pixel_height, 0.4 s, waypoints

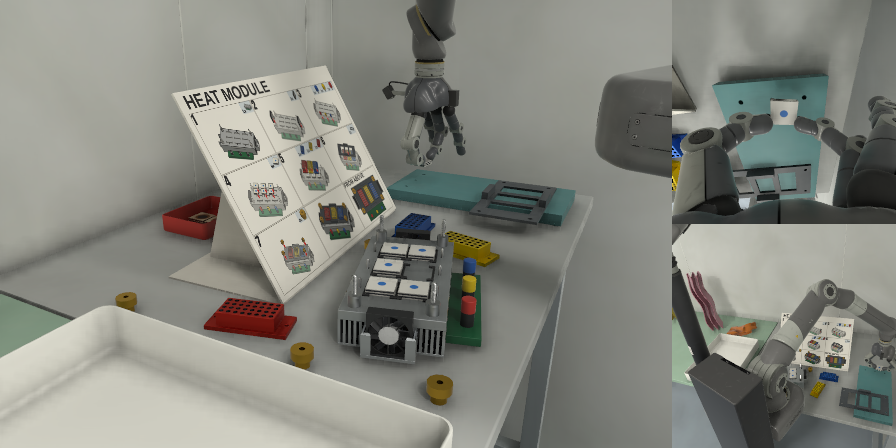R 189 298 1169, 1 100 2, 59 -2 81, 26, tips 0 -26 158, 30 112 166, 0 23 160, -30 112 166. Base. Camera 361, 0 35 94, 100 0 0

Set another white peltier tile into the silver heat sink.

R425150086500500500485t500507497i500503498m500488494r500503498 B500500500
